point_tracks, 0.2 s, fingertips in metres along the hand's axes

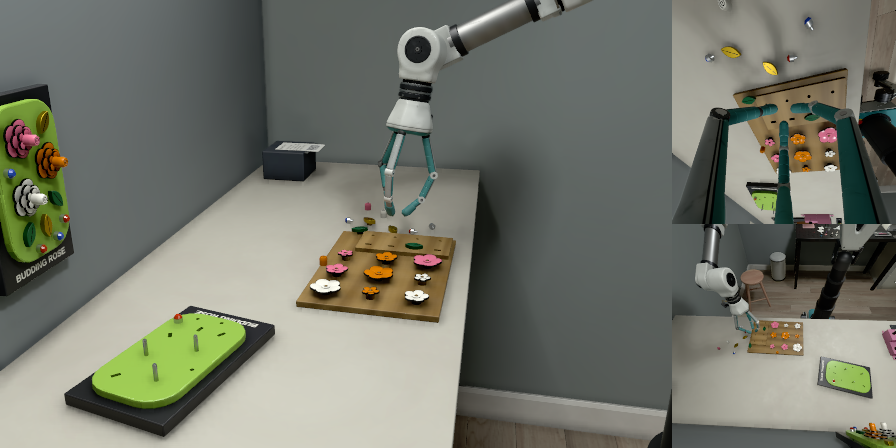R 112 -29 1239, -15 97 21, 53 26 -81, 23, tips 0 -18 199, 16 9 199, -15 9 199. Base. Camera 1260, -1 -94 -35
0: (405.4, 144.6, 1.214)
1: (387.8, 205.1, 1.257)
2: (401.7, 210.6, 1.222)
3 thumb: (0.000, -0.018, 0.199)
4 index: (0.016, 0.009, 0.199)
5 middle: (-0.015, 0.009, 0.199)
base: (0.000, 0.000, 0.000)

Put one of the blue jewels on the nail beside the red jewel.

0: (419.2, 141.1, 1.244)
1: (407.7, 199.6, 1.297)
2: (417.8, 205.4, 1.259)
5 middle: (-0.016, 0.009, 0.199)
